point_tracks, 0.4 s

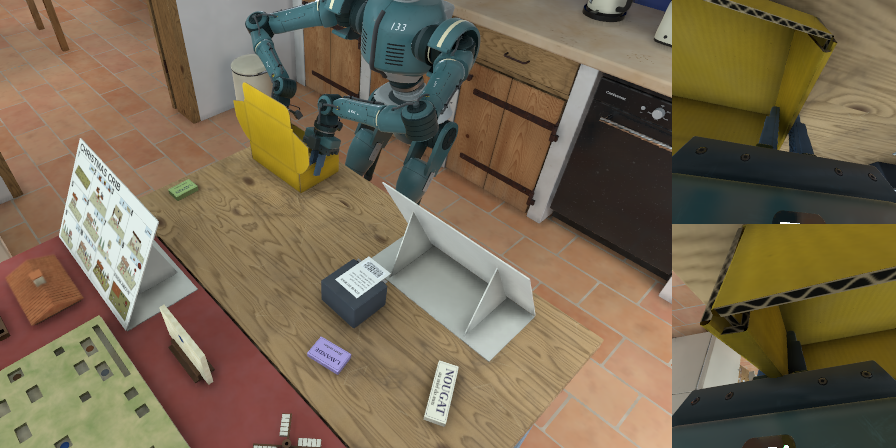R -238 -258 1704, -35 86 36, 71 50 -50, 10. L -66 -166 1563, -25 86 45, 71 48 -52, 14. Base. Camera 1816, 0 -72 -69
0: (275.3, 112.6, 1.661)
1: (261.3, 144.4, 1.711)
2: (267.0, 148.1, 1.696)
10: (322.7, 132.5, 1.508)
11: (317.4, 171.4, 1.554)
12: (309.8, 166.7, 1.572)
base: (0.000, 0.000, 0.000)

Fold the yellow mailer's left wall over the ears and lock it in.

0: (275.5, 115.8, 1.673)
1: (261.4, 147.6, 1.720)
2: (266.8, 151.0, 1.706)
10: (325.1, 139.2, 1.533)
11: (316.9, 177.1, 1.573)
12: (310.6, 173.1, 1.587)
